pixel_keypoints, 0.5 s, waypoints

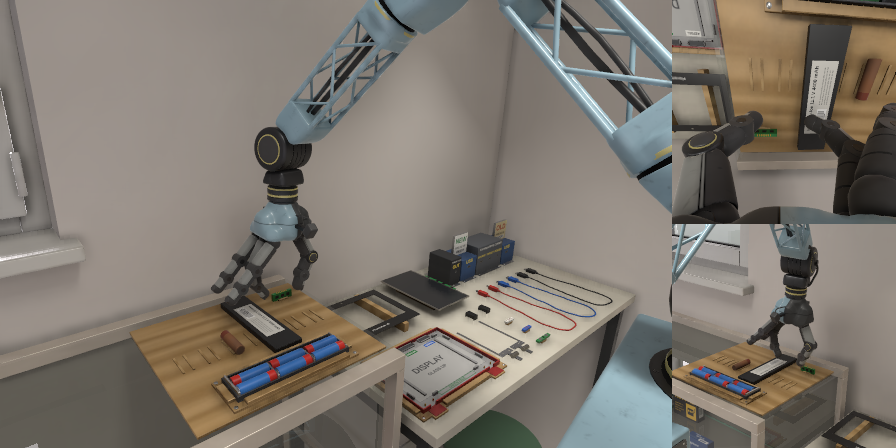R -112 124 912, -5 96 26, -78 13 -61, 57, tips 0 -41 176, 30 124 158, 0 39 178, -30 124 158. Camera 465, 1 -95 -31

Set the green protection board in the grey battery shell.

R445499569460571568428582569t500499500i500502499m500500500r500502499
